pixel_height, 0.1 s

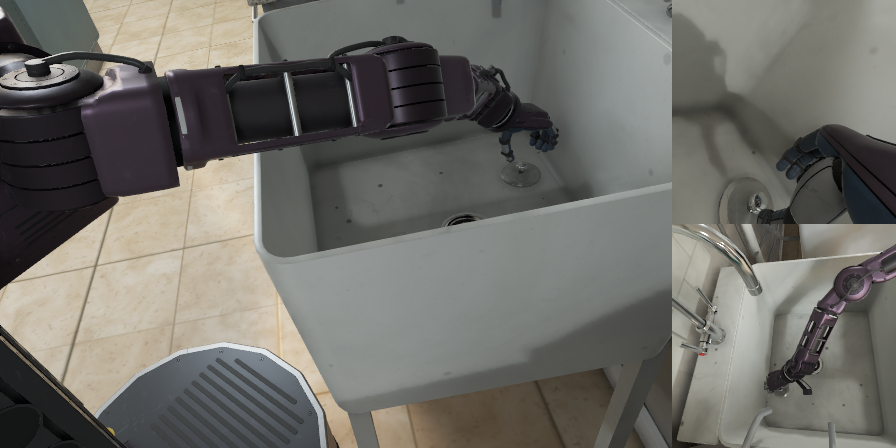R 229 583 731, 11 99 6, 89 -12 45, 39, tips 13 14 104, 18 65 106, 3 65 105, -10 65 102, -23 67 92. Camera 642, -11 69 71, 99 16 0

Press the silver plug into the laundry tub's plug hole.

R522153048500500500491t500504500i500494499m500495500r500495500l500496500
